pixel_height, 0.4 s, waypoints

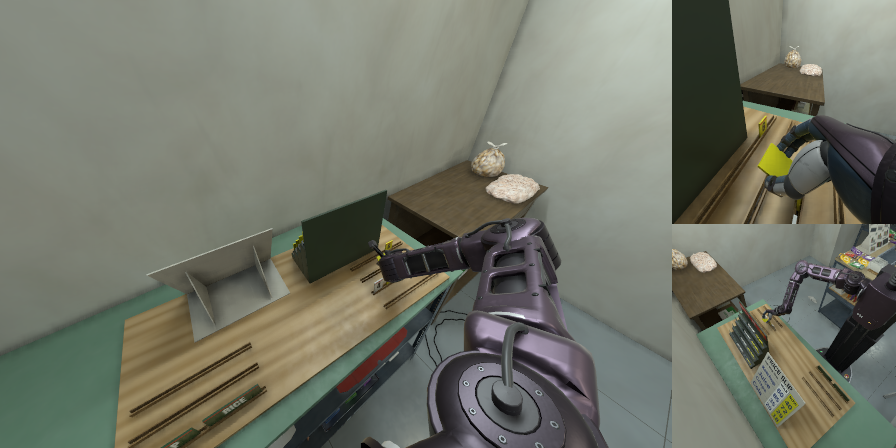R 165 582 524, -31 82 48, 84 0 55, 32, tips 13 16 105, 19 61 105, 5 61 105, -9 35 47, -18 35 43. Base. Camera 686, 0 63 78, 100 0 0

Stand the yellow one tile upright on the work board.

R413263100538500525485t501512498i500495499m501495498r500500500l501499501 B500500500
